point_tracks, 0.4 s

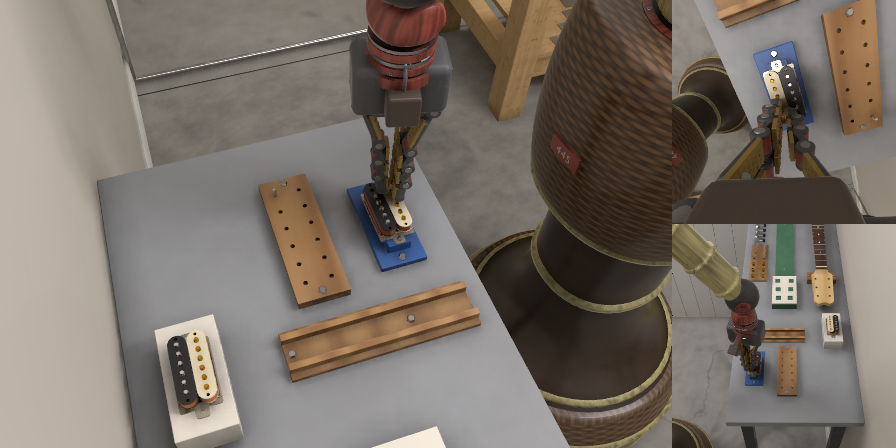R 61 -53 764, 1 59 81, -100 5 -3, 4. Camera 644, 0 -60 -80
0: (395.7, 98.2, 0.667)
1: (399.6, 176.1, 0.765)
2: (378.1, 177.1, 0.764)

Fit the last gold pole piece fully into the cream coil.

0: (396.2, 94.8, 0.666)
1: (406.0, 173.6, 0.763)
2: (372.4, 176.7, 0.760)
